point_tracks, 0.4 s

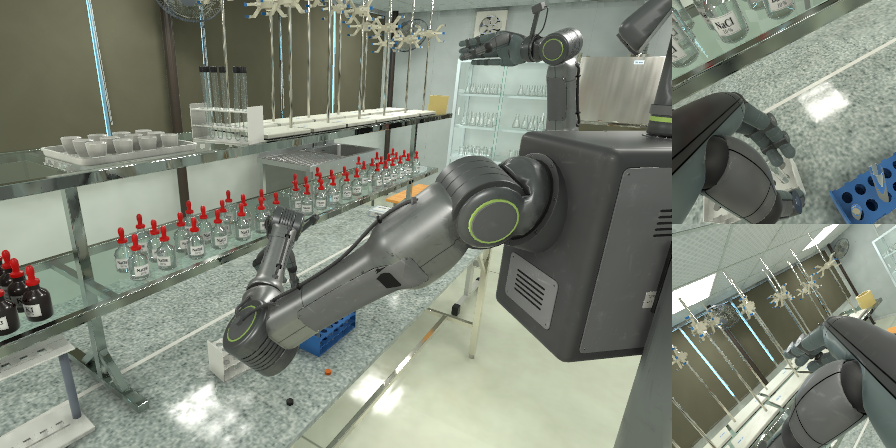R 355 -477 1167, -93 11 34, 23 -54 81, 114, tips 18 -13 147, 25 124 148, 5 125 149, -15 125 145, -33 123 122. L -137 163 1184, 24 87 44, 74 13 -66, 35, tips 18 -29 148, 28 -82 149, 8 -82 149, -12 -48 78, -25 -46 71. Camera 793, 2 -94 -33
0: (510.6, 38.7, 1.126)
1: (464.1, 55.4, 1.113)
2: (463.5, 44.9, 1.221)
3: (0.018, -0.013, 0.147)
4: (0.025, 0.124, 0.148)
5: (0.005, 0.125, 0.149)
6: (-0.015, 0.125, 0.145)
7: (-0.033, 0.123, 0.122)
10: (272.8, 245.2, 1.131)
11: (292.6, 283.6, 1.165)
12: (279.5, 279.3, 1.202)
13: (0.018, -0.029, 0.148)
14: (0.028, -0.082, 0.149)
15: (0.008, -0.082, 0.149)
16: (-0.012, -0.048, 0.078)
17: (-0.025, -0.046, 0.071)

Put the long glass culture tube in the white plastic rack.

0: (510.7, 38.8, 1.126)
1: (464.1, 55.4, 1.113)
2: (463.5, 44.8, 1.221)
10: (302.5, 238.6, 1.184)
11: (319.6, 277.1, 1.210)
12: (306.1, 273.9, 1.247)
14: (0.028, -0.083, 0.149)
